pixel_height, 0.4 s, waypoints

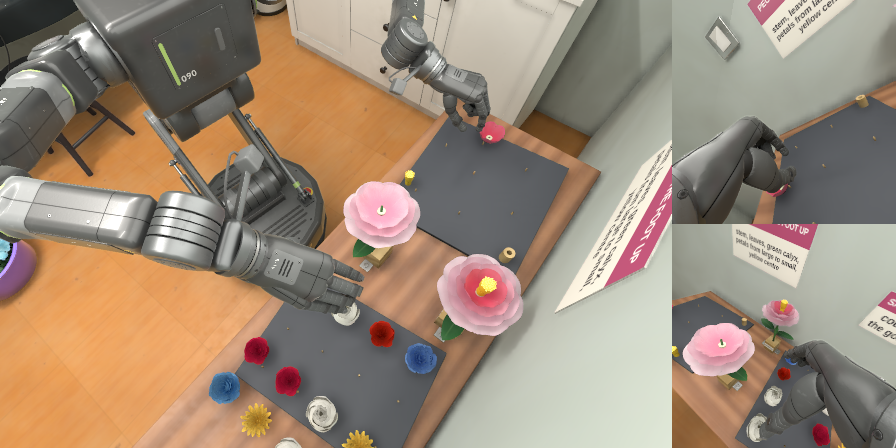R -46 523 199, 15 94 31, 90 0 -43, 96, tips 15 -12 123, 21 106 124, 4 106 125, -13 107 122, -28 104 102. L 262 628 552, 36 90 -23, -82 43 38, 8, tips 15 -30 125, 15 -64 126, 7 -44 74, -10 -40 66, -22 -39 60. Base. Camera 747, -4 89 46, 100 5 0

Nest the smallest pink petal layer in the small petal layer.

R320264224 L483120064510486507501t499501500i500499500m500500499r500500500l500500500 B500500500
